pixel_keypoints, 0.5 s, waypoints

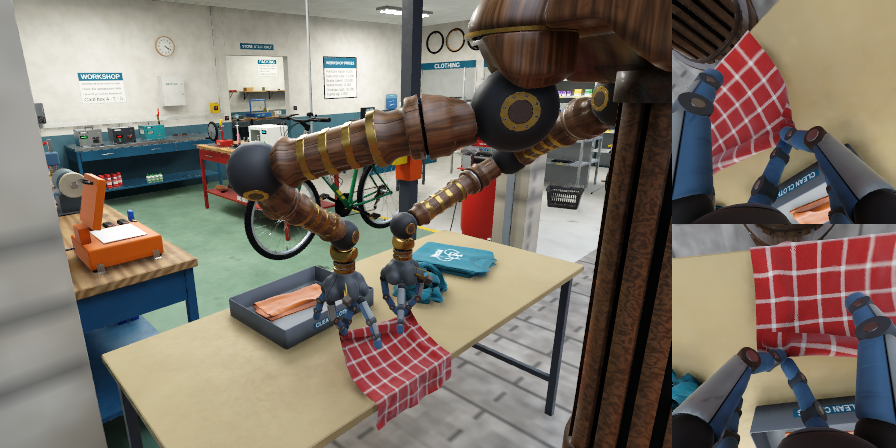R 207 275 1435, 2 96 29, -99 -3 15, 0, tips 0 -9 178, 116 0 177, -2 9 179, -116 0 177. L 27 297 1277, 2 95 30, -68 24 -69, 0, tips 0 5 178, 116 0 177, -11 -4 181, -115 0 177. Base. Camera 789, -3 -96 -29

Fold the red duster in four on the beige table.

R568575491571627492563627492t500528478i500500500m501459465r500500500 L512597490509658490514653490t500472478i500500500m511547462 B500500500
